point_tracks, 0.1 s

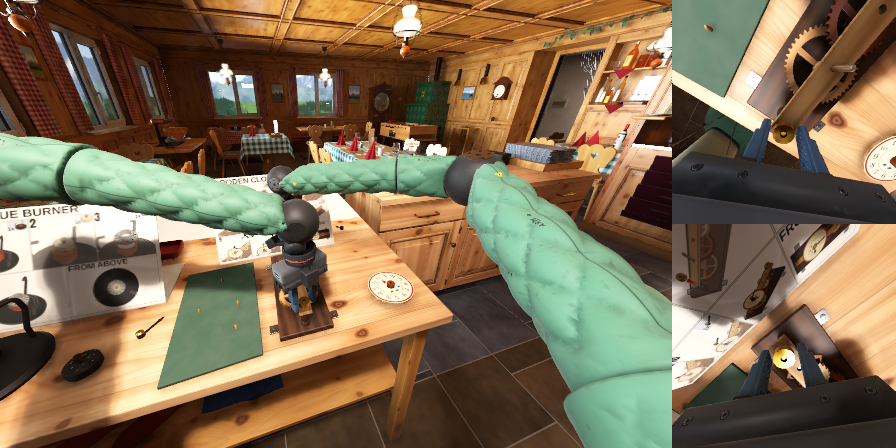R -163 55 791, 0 89 46, 99 7 -13, 36. L -75 181 543, 0 89 45, 76 -30 58, 36. Base. Camera 496, 0 -89 -46
0: (284.0, 206.7, 0.736)
1: (279.6, 238.4, 0.794)
2: (295.4, 239.7, 0.787)
10: (299.1, 258.1, 0.488)
11: (312.6, 294.4, 0.559)
12: (292.6, 306.1, 0.526)
base: (0.000, 0.000, 0.000)

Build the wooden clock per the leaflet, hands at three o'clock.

0: (283.9, 206.6, 0.736)
1: (284.6, 238.8, 0.792)
2: (290.3, 239.2, 0.789)
10: (299.0, 258.2, 0.488)
11: (306.4, 298.1, 0.549)
12: (299.2, 302.3, 0.537)
